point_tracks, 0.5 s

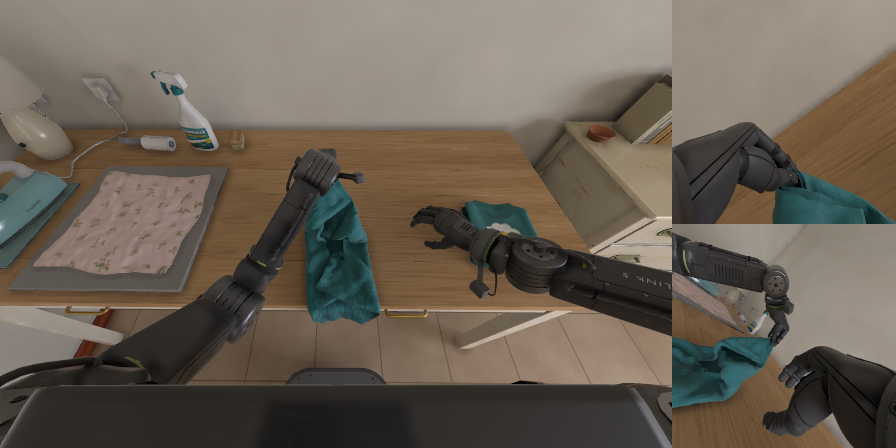R 192 21 538, -34 17 93, -55 -83 -5, 40, tips 13 13 105, 18 66 105, 4 66 106, -11 67 102, -24 68 92. L -8 -132 645, 11 31 94, 4 95 -32, 0, tips 13 -33 105, 18 -44 106, 4 -41 106, -11 -38 103, -24 -40 91. Base. Head 0 54. Camera 1403, 0 -58 -81
0: (466.7, 223.3, 0.427)
1: (428.4, 243.7, 0.540)
2: (414.0, 221.2, 0.537)
3: (0.013, 0.013, 0.105)
4: (0.018, 0.066, 0.105)
5: (0.004, 0.066, 0.106)
6: (-0.011, 0.067, 0.102)
7: (-0.024, 0.068, 0.092)
10: (325.7, 145.6, 0.532)
11: (332.3, 176.6, 0.642)
12: (332.0, 170.0, 0.648)
13: (0.013, -0.033, 0.105)
14: (0.018, -0.044, 0.106)
15: (0.004, -0.041, 0.106)
16: (-0.011, -0.038, 0.103)
17: (-0.024, -0.040, 0.091)
base: (0.000, 0.000, 0.000)
head: (-0.002, 0.950)

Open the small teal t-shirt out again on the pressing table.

0: (466.6, 223.4, 0.427)
1: (428.4, 243.7, 0.540)
2: (414.1, 221.3, 0.537)
4: (0.018, 0.065, 0.106)
6: (-0.011, 0.066, 0.102)
7: (-0.023, 0.068, 0.092)
10: (325.6, 145.5, 0.593)
11: (332.0, 178.3, 0.695)
12: (331.8, 172.7, 0.704)
13: (0.018, -0.072, 0.082)
14: (0.015, -0.021, 0.094)
15: (0.004, -0.030, 0.099)
17: (-0.023, -0.040, 0.092)
